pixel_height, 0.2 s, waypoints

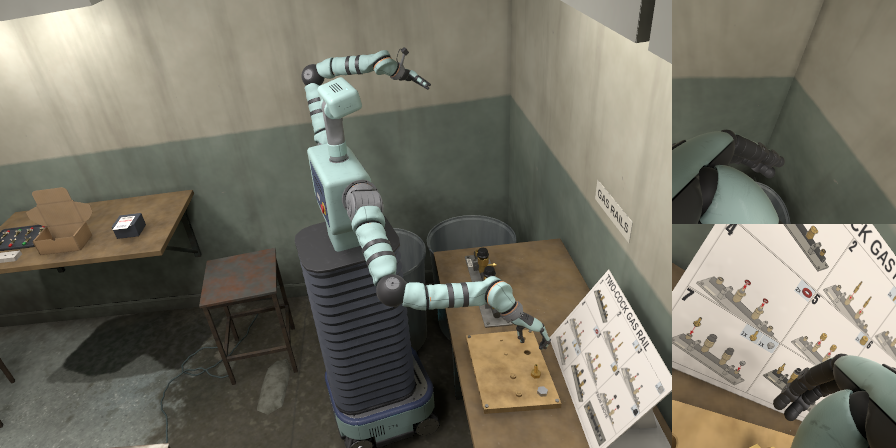R 387 1191 1125, 3 100 0, 87 -2 -49, 40, tips 13 13 104, 18 66 105, 4 66 105. L 244 689 2017, 76 53 -37, -20 -36 -91, 81, tips 13 10 103, 18 -89 104, 3 -89 105. Base. Camera 1287, -8 53 85, 99 16 0

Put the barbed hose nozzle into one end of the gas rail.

R535355069500497497501t500500500i500499500m500500500 L426084598500500500500 B501500500
